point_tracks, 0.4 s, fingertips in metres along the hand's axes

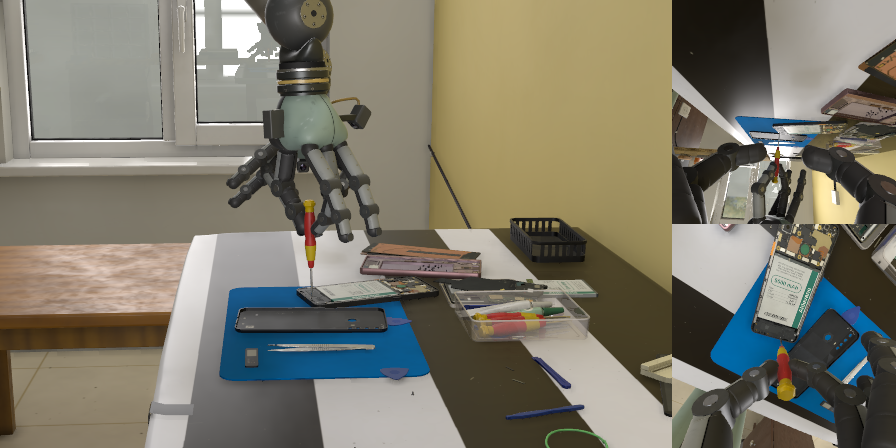R -29 -2 1140, 5 99 15, 71 7 -70, 5, tips 0 -13 144, 23 78 145, 0 11 146, -23 78 145. L -36 -36 1349, 4 84 -53, 100 -1 5, 29, tips 0 25 129, 23 -102 129, 0 -22 131, -23 -103 129. Base. Camera 1051, 0 -97 -22
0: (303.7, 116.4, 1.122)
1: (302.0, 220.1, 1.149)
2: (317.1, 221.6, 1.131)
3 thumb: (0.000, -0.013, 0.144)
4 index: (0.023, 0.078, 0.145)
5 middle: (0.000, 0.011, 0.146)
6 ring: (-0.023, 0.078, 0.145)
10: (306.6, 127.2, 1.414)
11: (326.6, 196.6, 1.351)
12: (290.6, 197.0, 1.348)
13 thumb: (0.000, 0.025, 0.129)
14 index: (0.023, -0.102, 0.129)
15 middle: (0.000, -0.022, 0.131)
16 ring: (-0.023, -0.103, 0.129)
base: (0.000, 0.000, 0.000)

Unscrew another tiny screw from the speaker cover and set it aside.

0: (298.8, 118.4, 1.114)
1: (300.2, 223.2, 1.137)
2: (317.4, 221.3, 1.139)
3 thumb: (0.000, 0.006, 0.135)
5 middle: (0.000, -0.019, 0.130)
10: (306.4, 127.1, 1.414)
11: (326.4, 196.6, 1.351)
12: (290.4, 196.9, 1.349)
15 middle: (0.000, -0.022, 0.130)
16 ring: (-0.023, -0.102, 0.130)
